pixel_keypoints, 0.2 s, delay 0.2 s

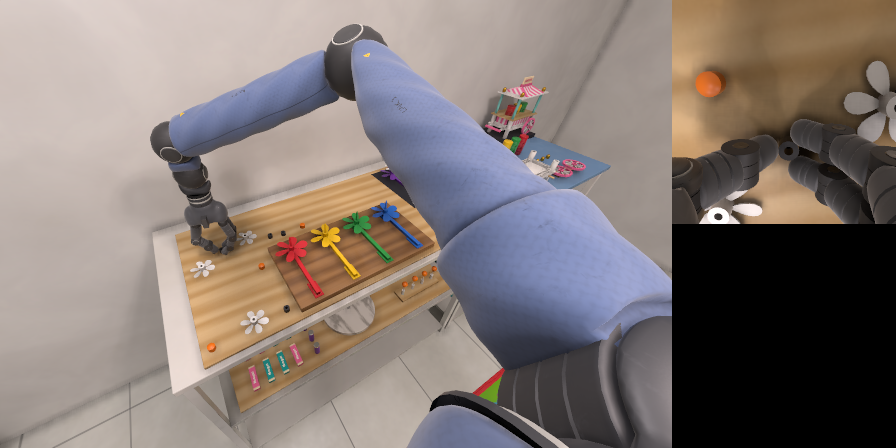R -364 71 868, -1 75 66, 96 -17 21, 8, tips 0 -16 177, 15 14 178, -15 15 178. Base. Head -28 41. Camera 660, 0 -75 -66

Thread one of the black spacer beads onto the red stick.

R372489500381534501387531499t500504500i500495499m500495499 B500500500
